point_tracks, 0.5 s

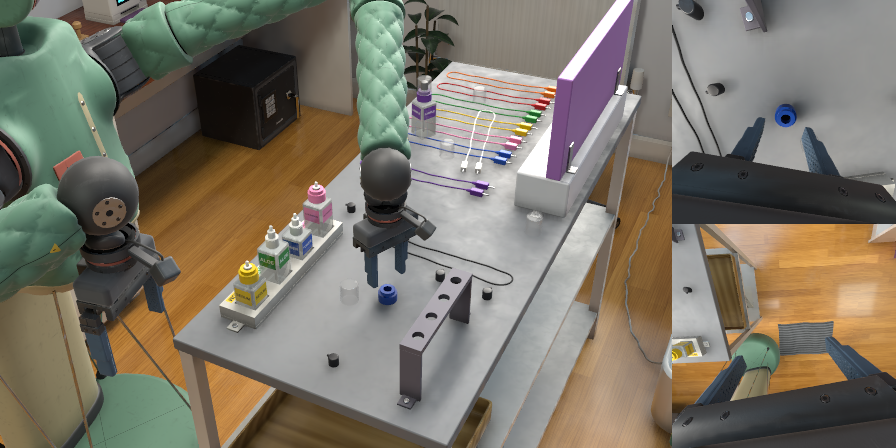R -257 138 1057, 4 82 58, -32 56 -76, 110. L 90 87 1498, 4 81 58, -81 37 -46, 52. Base. Camera 998, -4 -82 -58
0: (112.7, 257.0, 0.987)
1: (156.3, 299.9, 1.106)
2: (103.7, 367.7, 1.007)
10: (384.9, 217.1, 1.428)
11: (369.6, 280.0, 1.481)
12: (401.1, 263.9, 1.515)
base: (0.000, 0.000, 0.000)

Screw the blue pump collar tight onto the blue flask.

0: (112.3, 256.1, 0.988)
1: (156.0, 299.2, 1.107)
2: (103.4, 366.8, 1.007)
10: (386.1, 223.9, 1.432)
11: (372.1, 287.4, 1.483)
12: (401.3, 269.6, 1.520)
